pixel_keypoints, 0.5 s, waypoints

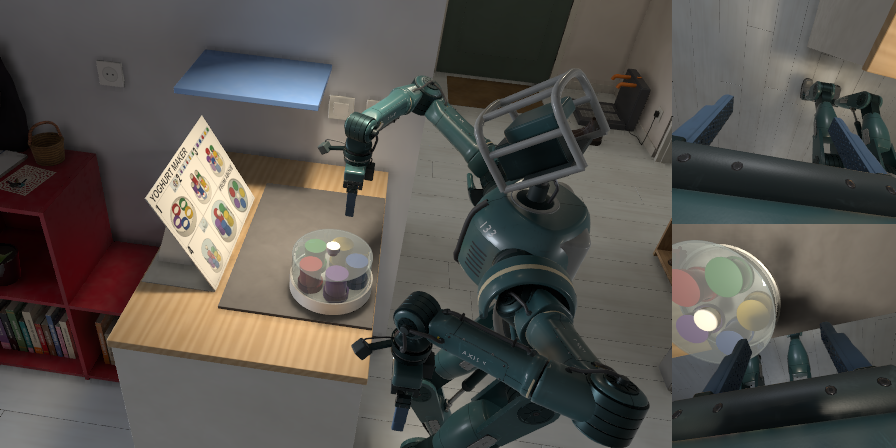R 39 -57 1496, -9 79 60, 13 -59 80, 80. L 115 311 1077, -7 79 60, 12 -59 80, 110. Base. Camera 1065, 7 -79 -60

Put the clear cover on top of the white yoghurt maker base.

done
